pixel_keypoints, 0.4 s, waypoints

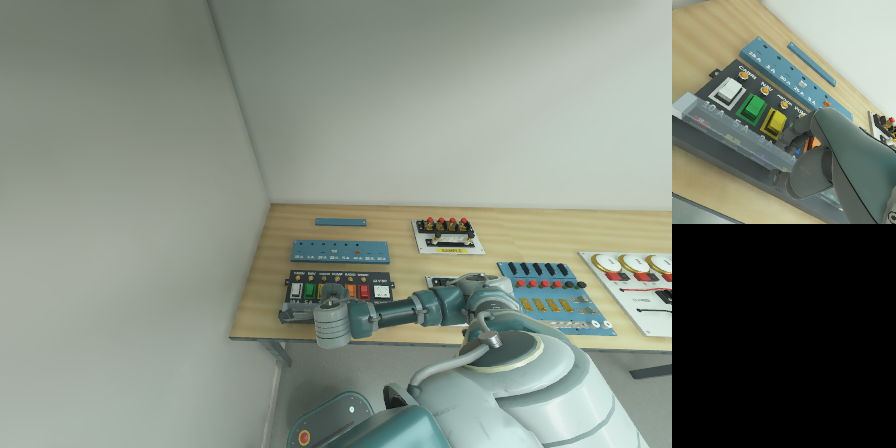R -21 250 667, -2 66 75, 4 -75 66, 19, tips 14 29 124, 24 63 125, 6 64 125, -10 43 56, -22 42 51. Base. Camera 731, 0 -66 -75

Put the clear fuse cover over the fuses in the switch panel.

R492598503491631510492618496t501514497i499493498m500493497r500500500l500500500 B500500500
